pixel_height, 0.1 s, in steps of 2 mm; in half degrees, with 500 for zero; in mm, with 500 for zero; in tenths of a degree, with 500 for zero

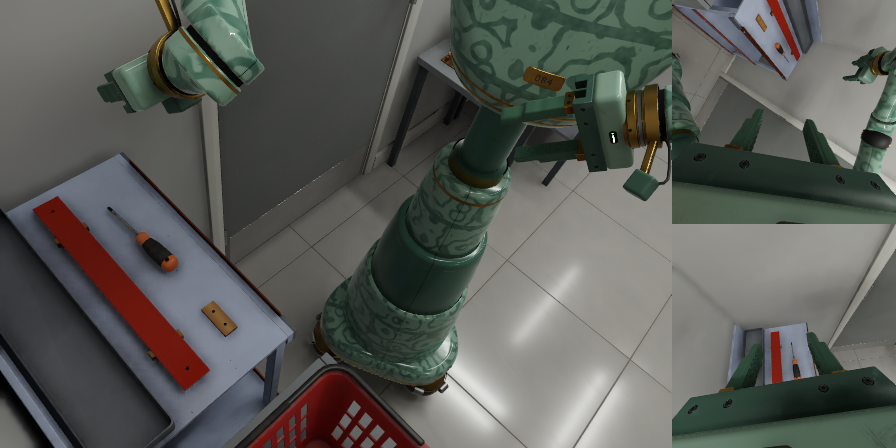R -187 466 520, -58 64 50, 65 -1 76, 62. L 294 439 466, -74 60 29, -60 -79 13, 56. Base. Camera 1838, 12 81 57, 99 -14 0

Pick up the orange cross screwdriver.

R134089678500500500500 L512144691500500500500
